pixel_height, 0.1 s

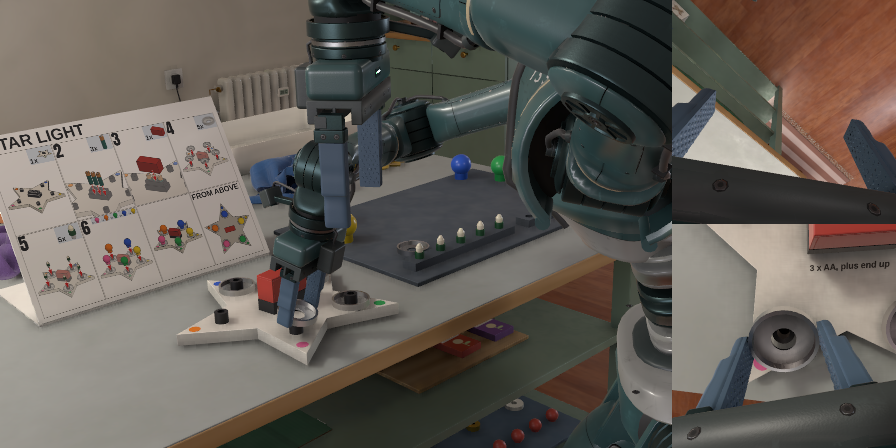R -76 505 1147, -22 97 13, 51 0 86, 55. L 5 233 777, 0 100 0, -26 0 -97, 110. Base. Camera 562, -2 32 95, 100 5 0

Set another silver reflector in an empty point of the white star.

R298311051500500500490 B500500500
